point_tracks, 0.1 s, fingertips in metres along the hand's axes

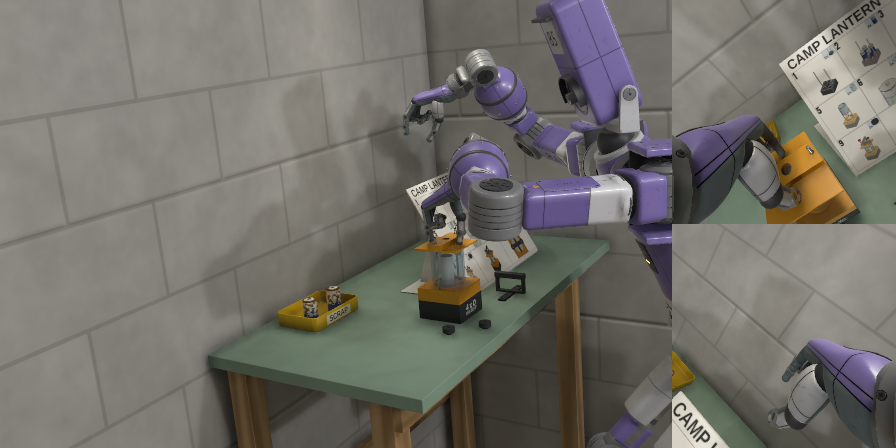R 208 -228 1989, -22 91 34, -91 -32 26, 28, tips 16 17 124, 15 77 126, 6 44 74, -10 40 66. L 243 31 1763, 11 96 25, 80 6 -60, 34, tips 15 -13 124, 15 -80 125, 7 -44 69, -10 -41 62. Base. Camera 643, -11 -97 -23
0: (430.0, 85.9, 1.948)
1: (426.7, 135.1, 1.982)
2: (408.7, 129.7, 1.995)
3 thumb: (0.016, 0.017, 0.124)
4 index: (0.015, 0.077, 0.126)
5 middle: (0.006, 0.044, 0.074)
6 ring: (-0.010, 0.040, 0.066)
10: (439.8, 184.4, 1.733)
11: (454.8, 237.8, 1.747)
12: (433.4, 236.1, 1.779)
13 thumb: (0.015, -0.013, 0.124)
14 index: (0.015, -0.080, 0.125)
15 middle: (0.007, -0.044, 0.069)
16 ring: (-0.010, -0.041, 0.062)
base: (0.000, 0.000, 0.000)

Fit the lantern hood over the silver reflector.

0: (429.8, 85.9, 1.948)
1: (426.5, 135.1, 1.983)
2: (408.5, 129.6, 1.995)
10: (439.7, 184.7, 1.734)
11: (455.2, 238.0, 1.746)
12: (432.9, 236.3, 1.780)
13 thumb: (0.015, -0.011, 0.124)
14 index: (0.016, -0.082, 0.125)
15 middle: (0.007, -0.044, 0.074)
16 ring: (-0.010, -0.041, 0.065)
